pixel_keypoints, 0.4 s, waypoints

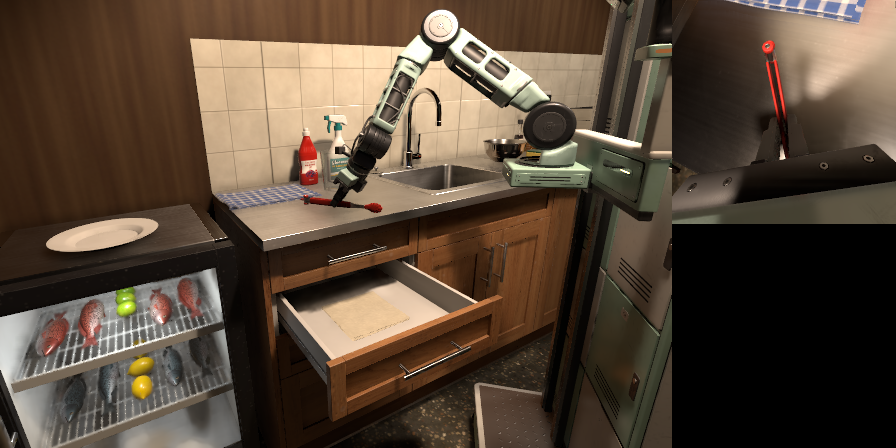R 0 -67 1139, -47 70 53, 49 -29 82, 12. Camera 617, -3 -95 -32

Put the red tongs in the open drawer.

R518394481497444486501441480
